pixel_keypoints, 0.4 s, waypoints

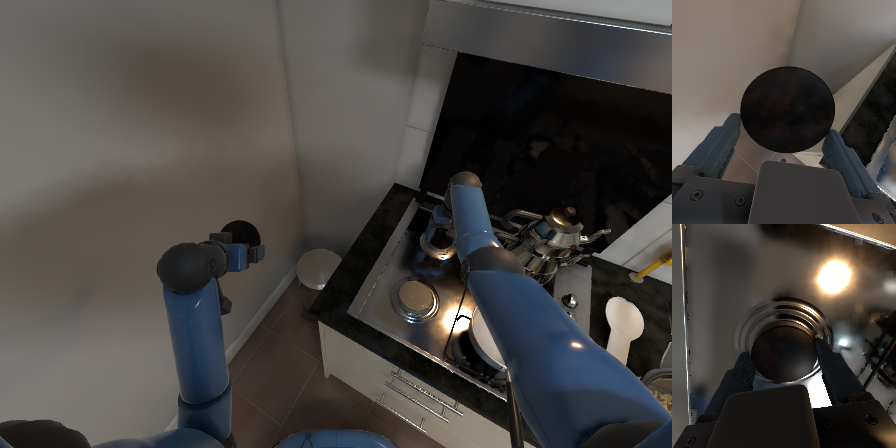R 336 44 949, 0 64 77, 100 8 -6, 70. L -219 62 664, 0 -1 100, 100 0 0, 92. Base. Head 0 50. Camera 849, 0 -64 -77

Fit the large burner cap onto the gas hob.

R615481501586517501620521500 L380550499425540499379539499 B500500500 E501500
